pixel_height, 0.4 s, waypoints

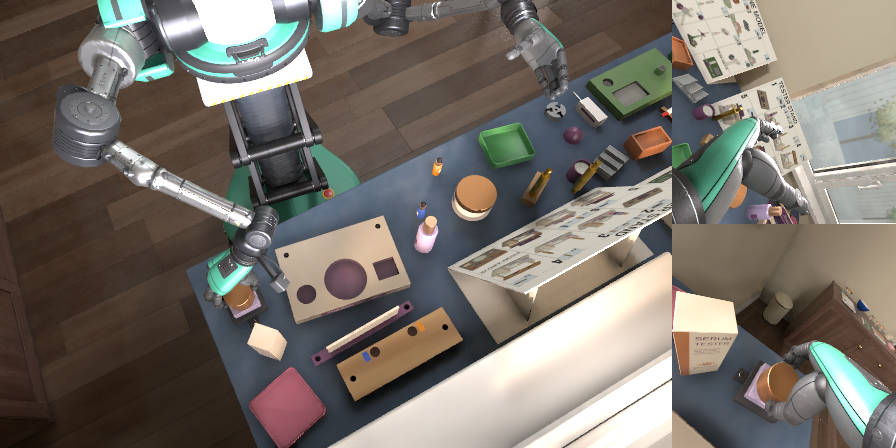R -255 958 276, -1 100 0, -87 -1 -49, 51, tips 19 14 124, 23 81 126, 5 80 125, -10 41 57, -22 41 52. L 355 730 646, -43 -16 -89, -84 -29 46, 96, tips 15 12 123, 21 -106 124, 4 -106 125, -13 -107 122, -28 -104 102. Base. Camera 1026, -5 91 41, 100 5 0

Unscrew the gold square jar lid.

R236293067501395500485t495525495i499486498m501486497r499500500l500501499 L536070297 B500500500
